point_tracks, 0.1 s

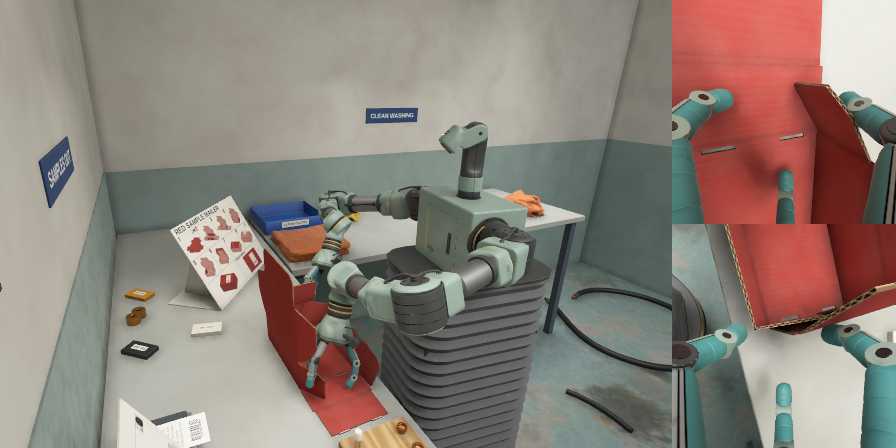R -56 226 1251, -26 94 -23, -96 -21 19, 79, tips 0 -47 147, 41 25 147, -41 24 147. L -29 368 984, -23 97 -3, -45 -14 -88, 111, tips 0 64 147, 55 -28 146, -57 -30 146. Base. Camera 701, 2 -94 -33
0: (326.9, 259.1, 1.278)
1: (332.1, 300.5, 1.242)
2: (301.6, 292.5, 1.261)
3: (0.000, -0.047, 0.147)
4: (0.041, 0.025, 0.147)
5: (-0.041, 0.024, 0.147)
10: (334.4, 326.6, 0.987)
11: (309.2, 380.8, 0.926)
12: (335.3, 370.3, 1.041)
13: (0.000, 0.064, 0.147)
14: (0.055, -0.028, 0.146)
15: (-0.057, -0.030, 0.146)
base: (0.000, 0.000, 0.000)

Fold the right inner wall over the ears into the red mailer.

0: (321.7, 261.6, 1.257)
1: (325.0, 303.8, 1.223)
2: (295.7, 295.2, 1.237)
3: (0.000, -0.043, 0.147)
4: (0.039, 0.022, 0.146)
5: (-0.036, 0.021, 0.147)
10: (334.7, 331.2, 0.989)
11: (309.3, 385.4, 0.926)
12: (335.3, 375.2, 1.041)
13: (0.000, 0.063, 0.147)
14: (0.054, -0.031, 0.147)
15: (-0.056, -0.033, 0.146)
